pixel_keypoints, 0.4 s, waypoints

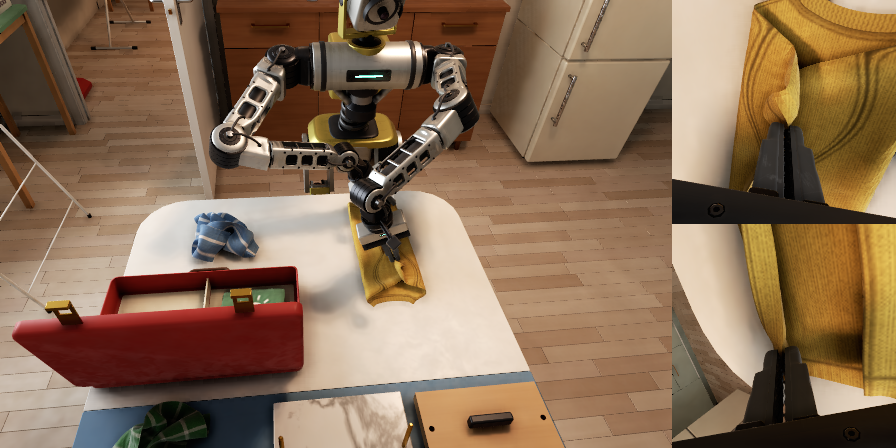R 151 -61 1259, 62 53 58, -78 51 37, 4. L 140 76 1086, 35 65 67, -93 32 17, 3. Base. Camera 841, 3 -73 -68

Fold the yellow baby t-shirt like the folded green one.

R524434506556463501547472504 L538505511551554508557550509 B500500500
